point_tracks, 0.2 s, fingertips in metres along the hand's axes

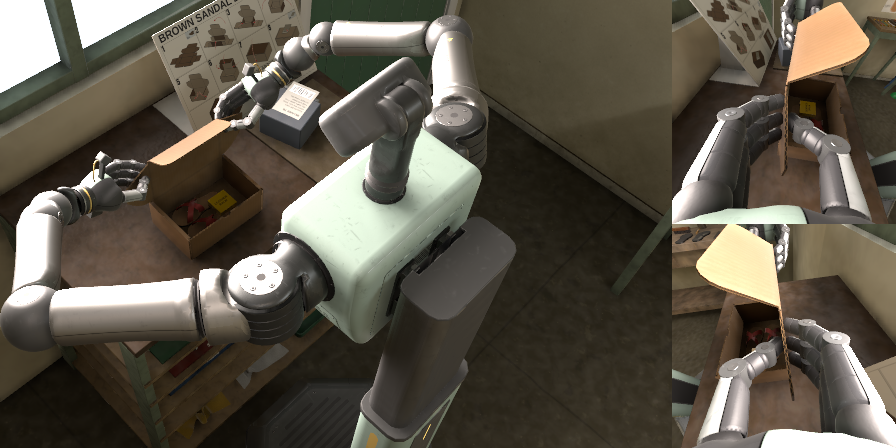R -251 -229 1766, -72 70 -5, -65 -65 39, 0, tips 0 -7 144, 23 7 147, 0 8 146, -23 9 146. L -419 -97 1654, 53 -31 79, 78 55 -31, 0, tips 0 9 144, 23 -7 146, 0 -7 146, -23 -7 146. Base. Camera 2348, 8 -58 -81
0: (263.2, 86.9, 1.772)
1: (228.1, 125.6, 1.762)
2: (222.8, 120.4, 1.770)
3 thumb: (0.000, -0.007, 0.144)
4 index: (0.023, 0.007, 0.147)
5 middle: (0.000, 0.008, 0.146)
6 ring: (-0.023, 0.009, 0.146)
10: (96.0, 193.6, 1.560)
11: (142.8, 180.2, 1.651)
12: (136.3, 175.3, 1.657)
13 thumb: (0.000, 0.009, 0.144)
14 index: (0.023, -0.007, 0.146)
15 middle: (0.000, -0.007, 0.146)
16 ring: (-0.023, -0.007, 0.146)
base: (0.000, 0.000, 0.000)

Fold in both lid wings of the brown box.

0: (267.1, 91.4, 1.765)
1: (228.0, 126.6, 1.761)
2: (223.7, 120.9, 1.770)
3 thumb: (0.000, 0.006, 0.137)
4 index: (0.023, -0.002, 0.143)
5 middle: (0.000, 0.000, 0.143)
6 ring: (-0.023, 0.002, 0.144)
10: (102.0, 197.6, 1.557)
11: (144.3, 180.6, 1.652)
12: (137.0, 176.3, 1.657)
13 thumb: (0.000, -0.005, 0.137)
14 index: (0.023, 0.000, 0.143)
15 middle: (0.000, -0.001, 0.144)
16 ring: (-0.023, 0.000, 0.143)
